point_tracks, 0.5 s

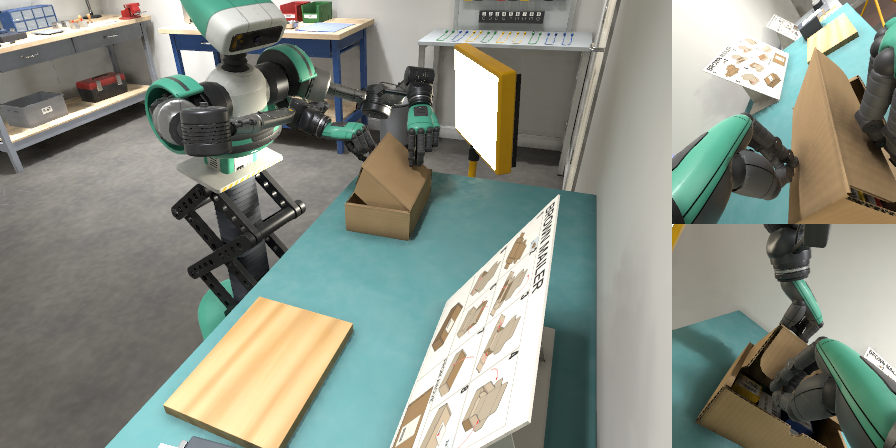R 87 -168 1222, 52 80 29, 78 -31 -55, 0, tips 15 40 124, 23 50 125, 6 48 124, -10 41 60, -22 40 55. L 197 -157 1172, 4 94 33, 8 -33 94, 0, tips 15 -43 122, 24 -50 126, 4 -50 125, -10 -42 60, -22 -40 55. Base. Camera 616, -5 -85 -53
0: (344.5, 118.4, 1.188)
1: (365.3, 159.8, 1.227)
2: (371.6, 156.8, 1.216)
3: (0.015, 0.040, 0.124)
4: (0.023, 0.050, 0.125)
5: (0.006, 0.048, 0.124)
6: (-0.010, 0.041, 0.060)
7: (-0.022, 0.040, 0.055)
10: (414.9, 110.8, 1.132)
11: (413.8, 159.1, 1.181)
12: (414.4, 160.8, 1.163)
13: (0.015, -0.043, 0.122)
14: (0.024, -0.050, 0.126)
15: (0.004, -0.050, 0.125)
16: (-0.010, -0.042, 0.060)
17: (-0.022, -0.040, 0.055)
base: (0.000, 0.000, 0.000)

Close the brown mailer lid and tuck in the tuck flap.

0: (343.5, 125.7, 1.198)
1: (364.1, 166.6, 1.238)
2: (370.4, 163.7, 1.227)
3: (0.015, 0.044, 0.123)
4: (0.023, 0.049, 0.125)
5: (0.006, 0.048, 0.125)
6: (-0.010, 0.041, 0.059)
7: (-0.021, 0.040, 0.055)
10: (405.9, 111.7, 1.141)
11: (404.9, 159.7, 1.190)
12: (405.4, 161.3, 1.172)
15: (0.005, -0.050, 0.126)
16: (-0.010, -0.042, 0.061)
